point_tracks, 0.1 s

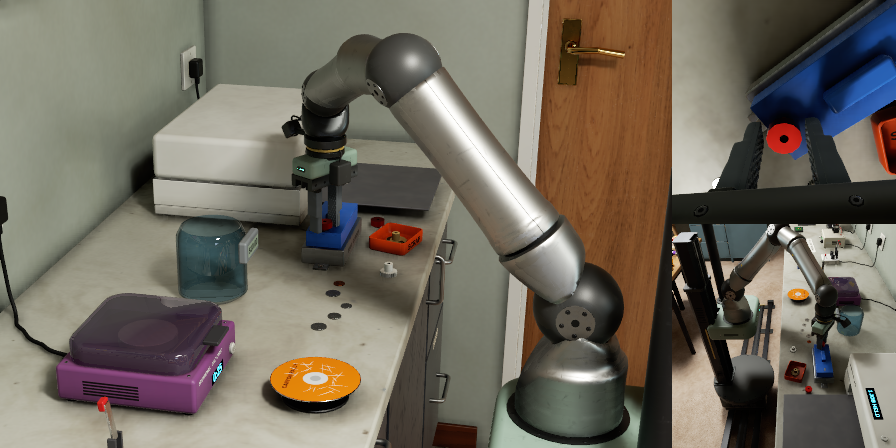R -19 -4 1879, -1 93 37, 68 -26 68, 32. Camera 752, 1 -93 -36
0: (324.2, 152.7, 1.836)
1: (313.0, 225.0, 1.861)
2: (334.5, 216.9, 1.897)

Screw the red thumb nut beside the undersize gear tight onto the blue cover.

0: (324.3, 152.1, 1.835)
1: (319.2, 225.8, 1.856)
2: (328.4, 215.0, 1.902)
